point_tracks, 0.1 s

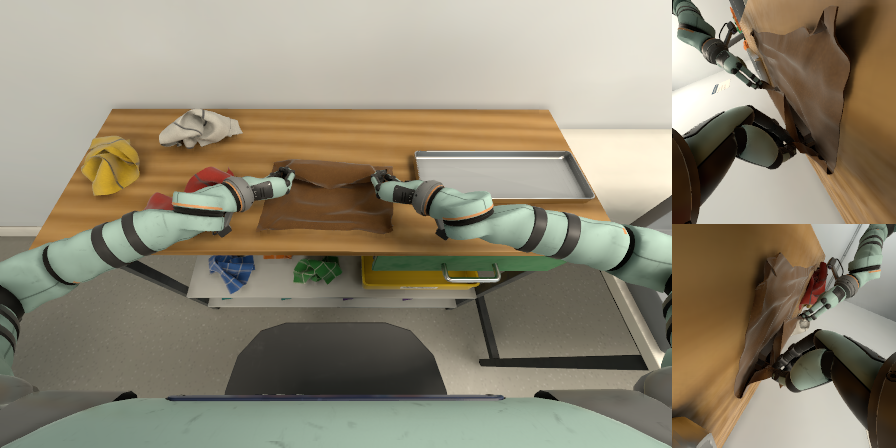R 109 -103 574, -4 -57 82, -100 3 -3, 0, tips 13 37 103, 18 46 105, 3 45 104. L -124 -111 577, 1 -57 82, -100 0 1, 0, tips 14 -37 102, 18 -48 105, 4 -44 103. Base. Head 0 55. Camera 1353, 0 -47 -88
0: (397.5, 204.4, 0.476)
1: (389.2, 176.0, 0.574)
2: (380.1, 176.3, 0.574)
3: (0.013, 0.037, 0.103)
4: (0.018, 0.046, 0.105)
5: (0.003, 0.045, 0.104)
10: (266.5, 200.1, 0.479)
11: (274.2, 172.9, 0.578)
12: (283.3, 172.8, 0.577)
13: (0.014, -0.037, 0.102)
14: (0.018, -0.048, 0.105)
15: (0.004, -0.044, 0.103)
base: (0.000, 0.000, 0.000)
head: (-0.002, 0.960)

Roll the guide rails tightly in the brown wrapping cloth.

0: (397.5, 204.7, 0.477)
1: (389.0, 177.2, 0.576)
2: (380.0, 177.5, 0.576)
3: (0.014, 0.048, 0.098)
4: (0.017, 0.036, 0.101)
5: (0.004, 0.042, 0.103)
10: (266.8, 200.6, 0.481)
11: (274.6, 174.0, 0.581)
12: (283.6, 173.9, 0.580)
13: (0.015, -0.046, 0.098)
14: (0.017, -0.039, 0.101)
head: (-0.004, 0.960)
